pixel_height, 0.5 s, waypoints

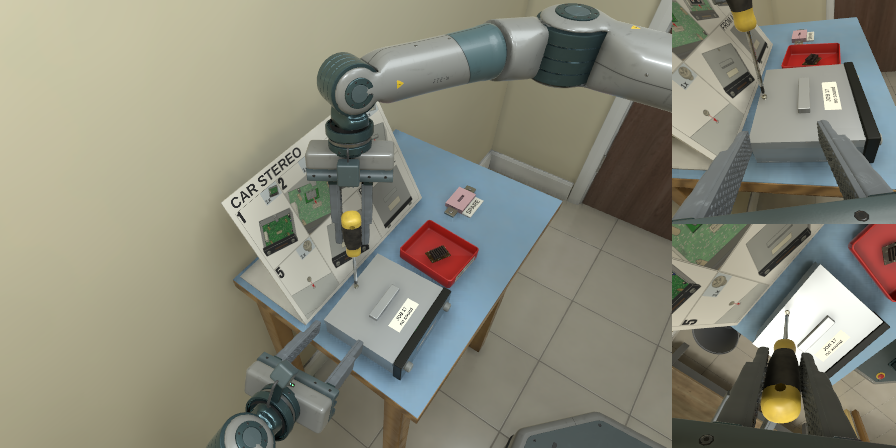R -13 603 479, -2 97 -23, 100 0 -10, 33. L -51 715 344, 42 47 78, 88 0 -48, 70. Base. Camera 815, -5 77 64, 100 7 0

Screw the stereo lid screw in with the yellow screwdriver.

R349232220500371500468 L334339099 B500500500
